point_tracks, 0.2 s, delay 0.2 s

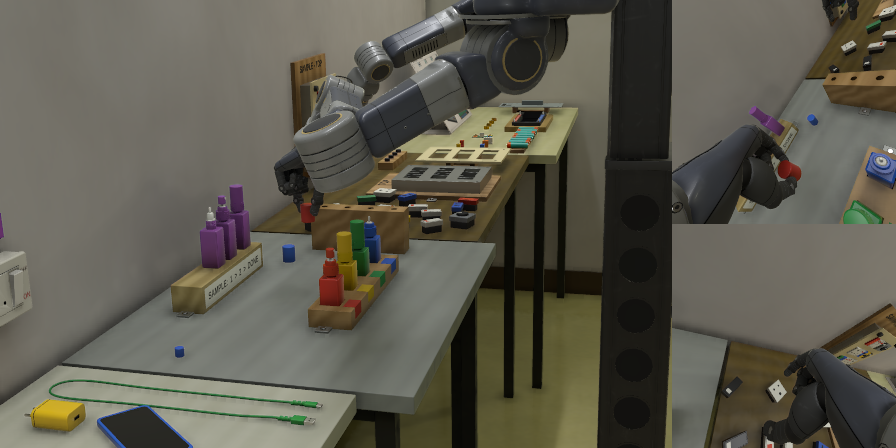R -2 -158 2149, 4 97 26, -69 -16 70, 47, tips 15 4 124, 15 89 125, 6 43 74, -10 40 66, -22 39 60. L -52 -31 1751, 4 96 26, 68 17 -72, 10, tips 16 -30 124, 16 -65 125, 7 -44 67, -9 -40 59, -21 -39 54. Base. Camera 576, -4 -96 -26
0: (332.0, 99.3, 2.118)
1: (344.4, 154.4, 2.125)
2: (323.7, 151.1, 2.172)
3: (0.015, 0.004, 0.124)
4: (0.015, 0.089, 0.125)
5: (0.006, 0.043, 0.074)
6: (-0.010, 0.040, 0.066)
7: (-0.022, 0.039, 0.060)
10: (303.4, 141.1, 1.719)
11: (311.8, 207.1, 1.740)
12: (301.1, 204.6, 1.761)
13: (0.016, -0.030, 0.124)
14: (0.016, -0.065, 0.125)
15: (0.007, -0.044, 0.067)
16: (-0.009, -0.040, 0.059)
17: (-0.021, -0.039, 0.054)
base: (0.000, 0.000, 0.000)

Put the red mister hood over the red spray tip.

0: (332.0, 99.1, 2.118)
1: (344.3, 154.3, 2.125)
2: (323.7, 151.0, 2.172)
3: (0.015, 0.005, 0.124)
5: (0.006, 0.043, 0.075)
7: (-0.021, 0.039, 0.060)
10: (313.7, 134.4, 1.617)
11: (321.0, 204.3, 1.641)
12: (313.3, 202.6, 1.655)
13: (0.016, -0.039, 0.121)
14: (0.017, -0.056, 0.122)
15: (0.007, -0.044, 0.063)
16: (-0.010, -0.041, 0.057)
17: (-0.021, -0.040, 0.052)
